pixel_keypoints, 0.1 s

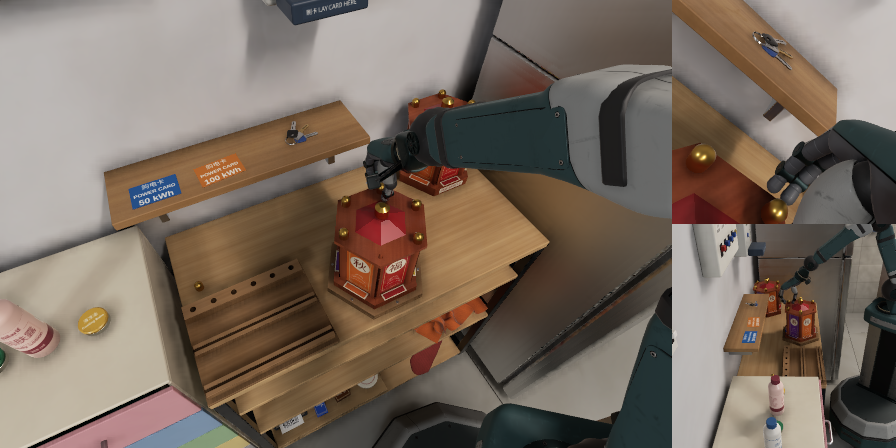R 85 -71 724, 2 60 80, -33 -75 57, 28, tips 15 24 124, 24 67 125, 7 68 125. Base. Camera 730, -1 -60 -80

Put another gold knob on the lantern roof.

R548357474546444479537421475t500501500m500500500 B500500500
